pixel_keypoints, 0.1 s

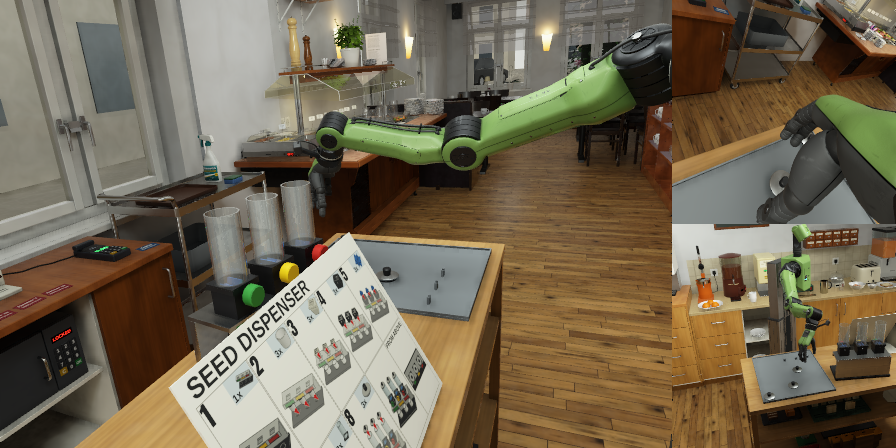R -44 -42 1202, 0 97 24, -22 -24 95, 78, tips 15 0 125, 23 93 125, 6 93 125, -10 40 66. Base. Camera 519, -8 -95 -30

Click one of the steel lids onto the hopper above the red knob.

R492421534497495544490481535t500500500i500500500m500500500r500500500
